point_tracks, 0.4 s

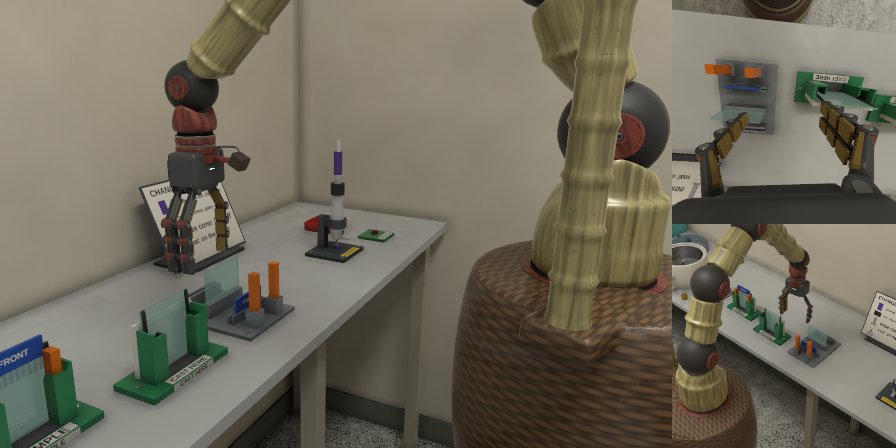R -224 54 946, 0 97 26, -33 25 -91, 112. Camera 1266, 1 -96 -28
0: (197.6, 185.2, 0.915)
1: (222.1, 244.2, 1.006)
2: (179.7, 267.5, 0.886)

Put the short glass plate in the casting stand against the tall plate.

0: (220.9, 179.2, 0.997)
1: (240.6, 234.0, 1.089)
2: (204.2, 254.2, 0.969)
